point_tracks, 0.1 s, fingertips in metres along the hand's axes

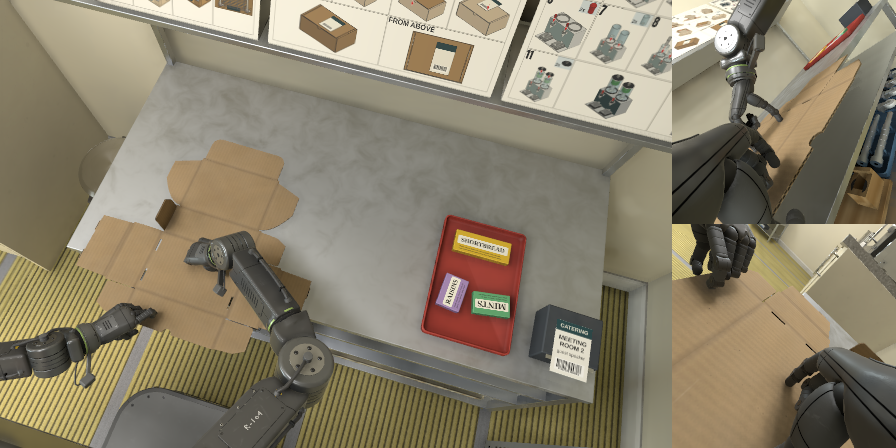R -303 103 1139, -2 39 92, -95 -30 11, 46, tips 13 0 104, 12 81 104, 5 37 63, -8 34 56, -18 33 50. L -431 226 1102, 30 13 94, -74 65 15, 28, tips 13 -11 91, 13 -67 92, 5 -37 62, -8 -34 55, -18 -33 50. Base. Camera 1829, 2 -39 -92
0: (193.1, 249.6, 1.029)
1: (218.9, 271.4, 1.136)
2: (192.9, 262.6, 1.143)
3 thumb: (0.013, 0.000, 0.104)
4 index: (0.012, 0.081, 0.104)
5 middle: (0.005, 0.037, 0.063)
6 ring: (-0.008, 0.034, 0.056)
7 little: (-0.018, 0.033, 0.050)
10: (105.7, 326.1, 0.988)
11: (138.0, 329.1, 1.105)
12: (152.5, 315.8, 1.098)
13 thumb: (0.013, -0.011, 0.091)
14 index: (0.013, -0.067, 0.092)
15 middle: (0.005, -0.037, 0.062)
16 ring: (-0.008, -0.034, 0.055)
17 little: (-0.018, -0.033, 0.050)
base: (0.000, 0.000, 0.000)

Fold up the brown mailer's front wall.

0: (193.9, 250.7, 1.037)
1: (216.7, 271.5, 1.144)
2: (196.8, 264.8, 1.150)
3 thumb: (0.012, 0.009, 0.104)
4 index: (0.012, 0.078, 0.105)
5 middle: (0.005, 0.036, 0.063)
7 little: (-0.018, 0.033, 0.051)
10: (113.3, 314.0, 1.005)
11: (144.2, 318.3, 1.122)
12: (158.6, 305.2, 1.115)
17 little: (-0.018, -0.033, 0.049)
